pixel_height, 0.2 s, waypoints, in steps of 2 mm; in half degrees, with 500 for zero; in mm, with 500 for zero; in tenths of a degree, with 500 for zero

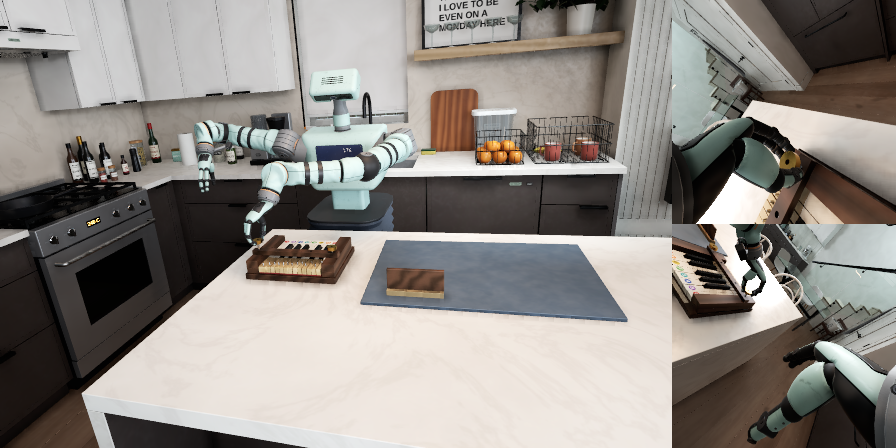R -471 329 1462, 0 100 0, -4 0 -100, 81, tips 13 -10 103, 20 89 104, 5 90 105. L -268 438 1185, 0 100 0, 61 0 80, 20, tips 14 -23 104, 21 -54 105, 5 -57 105. Base. Camera 1450, -3 33 95, 100 8 0

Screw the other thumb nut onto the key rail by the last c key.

R209185561t500500499i500500500m500500500 L257239504500500500485t500490497i499505498m500506498 B500500500
